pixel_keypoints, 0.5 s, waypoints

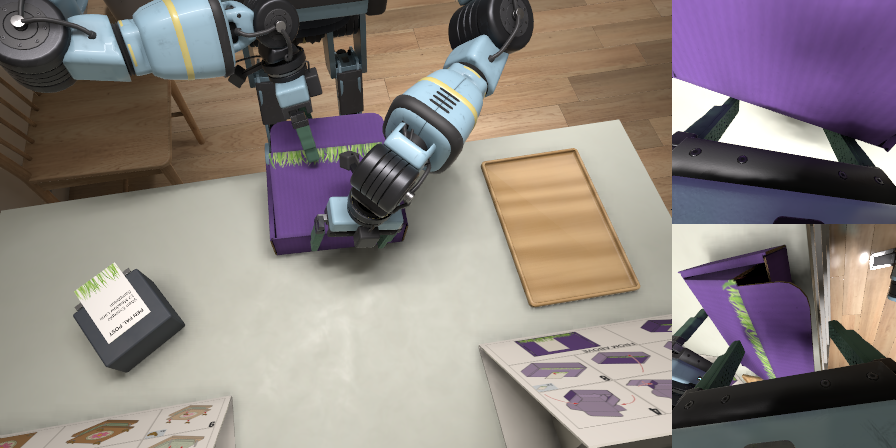R -48 -158 808, 24 69 68, -12 -68 73, 110. L 23 31 787, -20 45 87, 97 -3 24, 110. Base. Camera 784, -2 -42 -91

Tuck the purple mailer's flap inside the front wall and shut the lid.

R455302454478421498471339468 L529477500546523500475526501 B500500500
